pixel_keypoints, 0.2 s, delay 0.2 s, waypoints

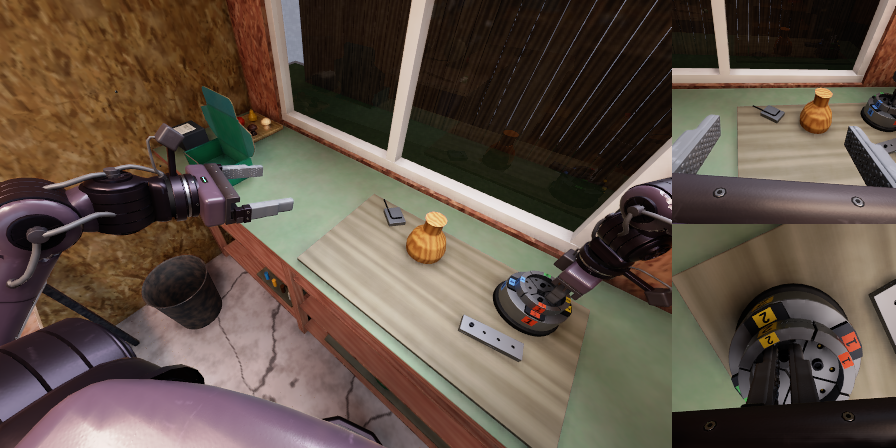R 488 159 579, 1 67 74, -85 39 -35, 9. L -117 -66 461, 78 -19 60, 58 58 -58, 110. Base. Camera 632, 0 -68 -74

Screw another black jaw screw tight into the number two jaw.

R756560501721599503712610499 L359455502 B500501500
